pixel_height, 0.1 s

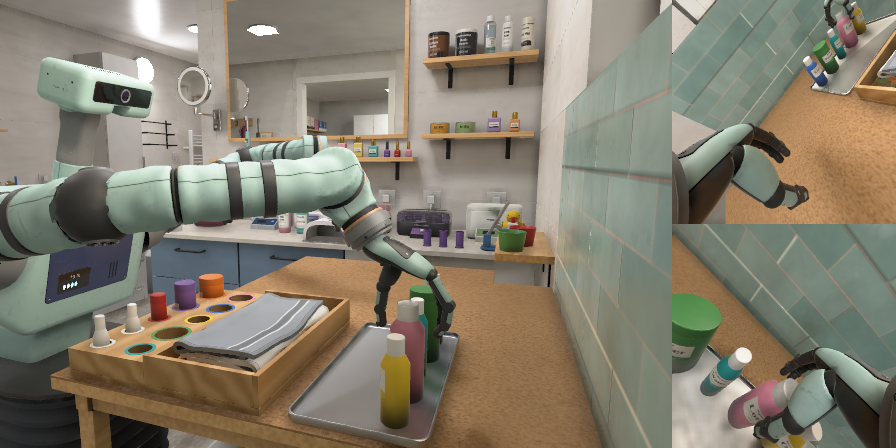R 94 203 562, 0 100 0, 91 0 -41, 62, tips 12 2 105, 18 76 106, 3 76 105. L 28 153 1052, 1 100 1, -87 0 49, 42, tips 13 -12 105, 18 -66 106, 4 -67 105. Base. Camera 307, 0 14 99, 100 0 0

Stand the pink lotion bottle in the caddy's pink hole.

R409329094500500500501t500500500i500500500m500500500 L347227154t500501500i500501500m500500500 B500500500
